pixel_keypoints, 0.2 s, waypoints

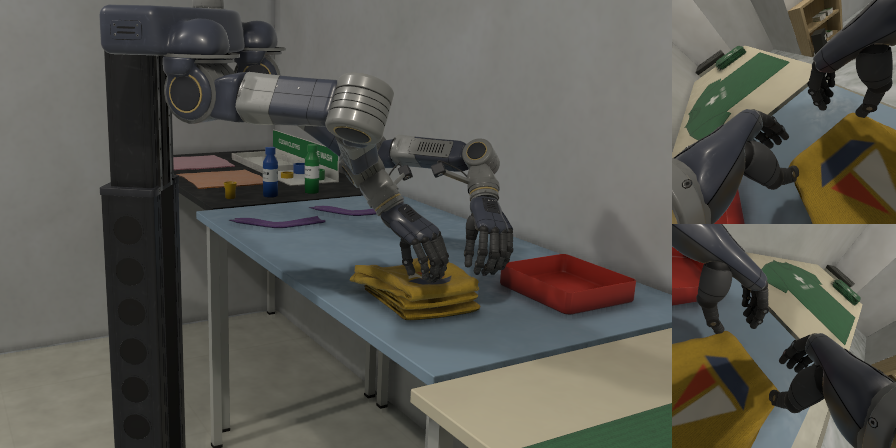R 171 91 1492, 11 95 31, 77 11 -63, 44, tips 15 18 125, 21 76 125, 4 76 125, -12 76 121, -27 79 109. L 279 81 1545, -19 97 14, -23 -18 96, 44, tips 15 -18 125, 21 -77 126, 4 -76 125, -12 -77 122, -28 -79 109. Base. Camera 564, 2 -97 -25

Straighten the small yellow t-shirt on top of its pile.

R581472499571555501600564499t501500500i500500500m500499500r500500500l500500500 L650463500629544502643556499t500500500i500499499m500500500r500500500l500500500 B500500500
